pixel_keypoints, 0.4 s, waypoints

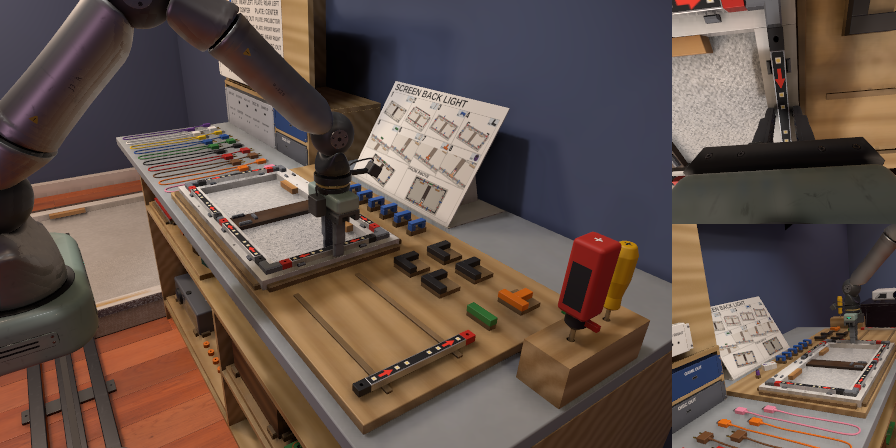R -5 43 940, 1 90 44, 53 37 -76, 26. Camera 502, 0 -90 -44

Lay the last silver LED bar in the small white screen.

R503434455
